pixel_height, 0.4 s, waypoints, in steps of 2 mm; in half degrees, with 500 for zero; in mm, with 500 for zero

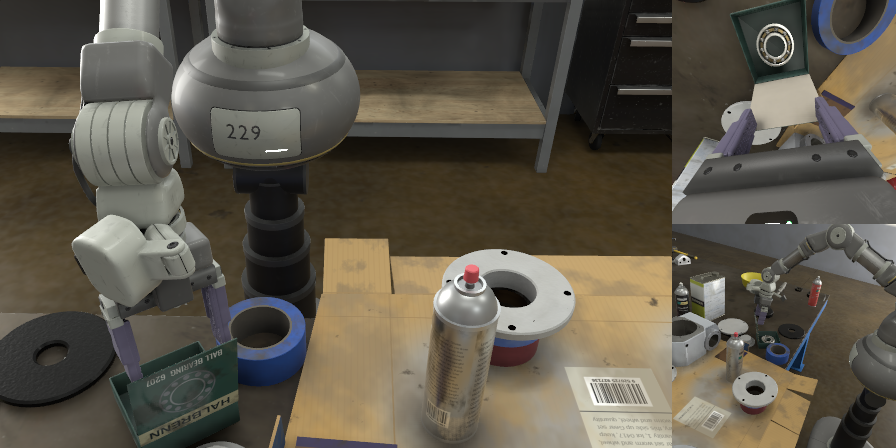R -160 481 468, 8 99 -11, 84 -1 54, 83. Camera 1436, 0 57 82, 100 0 0

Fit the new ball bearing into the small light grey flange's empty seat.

R188368473506500505500
